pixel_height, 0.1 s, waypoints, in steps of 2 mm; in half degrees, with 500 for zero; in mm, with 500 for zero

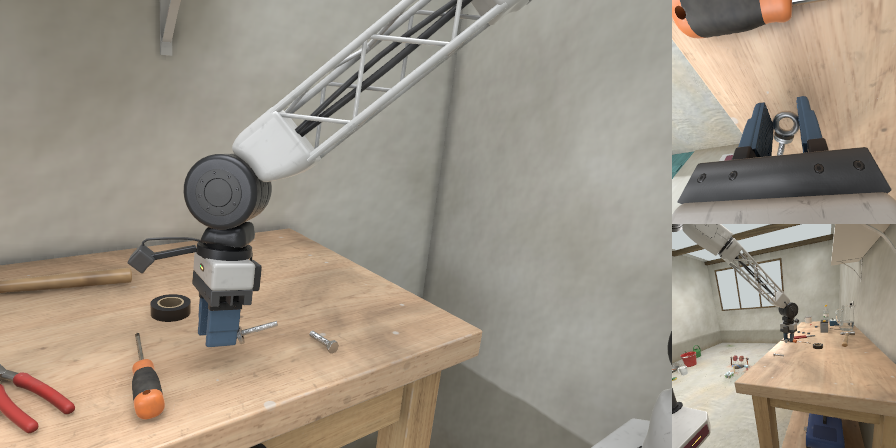R -129 338 612, -4 99 -13, -47 10 88, 30. Camera 1275, 2 28 96, 100 -8 0

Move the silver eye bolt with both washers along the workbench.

R212344458496507527470
